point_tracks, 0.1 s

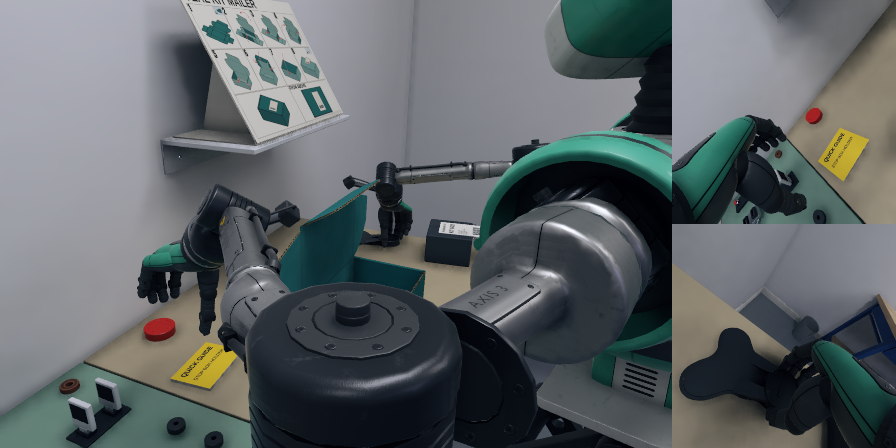R 143 37 1280, -1 93 36, 38 -33 86, 51, tips 14 14 124, 22 79 126, 4 80 125, -12 72 122, -28 74 109. L -211 119 664, -18 89 42, 71 41 -57, 76, tips 15 -1 124, 21 -93 125, 4 -92 125, -13 -93 122, -28 -94 108. Base. Camera 521, 1 -93 -37
0: (389.7, 194.8, 1.237)
1: (383.4, 241.4, 1.250)
2: (390.9, 232.2, 1.311)
3: (0.014, 0.014, 0.124)
4: (0.022, 0.079, 0.126)
5: (0.004, 0.080, 0.125)
6: (-0.012, 0.072, 0.122)
7: (-0.028, 0.074, 0.109)
10: (190.3, 232.1, 0.613)
11: (205.3, 324.8, 0.637)
12: (169.0, 289.9, 0.691)
13: (0.015, -0.001, 0.124)
14: (0.021, -0.093, 0.125)
15: (0.004, -0.092, 0.125)
16: (-0.013, -0.093, 0.122)
17: (-0.028, -0.094, 0.108)
base: (0.000, 0.000, 0.000)

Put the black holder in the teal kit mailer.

0: (390.2, 184.0, 1.226)
1: (384.7, 230.1, 1.245)
2: (390.6, 223.2, 1.294)
3: (0.017, 0.042, 0.118)
4: (0.021, 0.060, 0.123)
5: (0.004, 0.070, 0.123)
7: (-0.027, 0.074, 0.109)
10: (190.3, 232.0, 0.613)
11: (205.2, 324.7, 0.637)
12: (169.1, 289.9, 0.691)
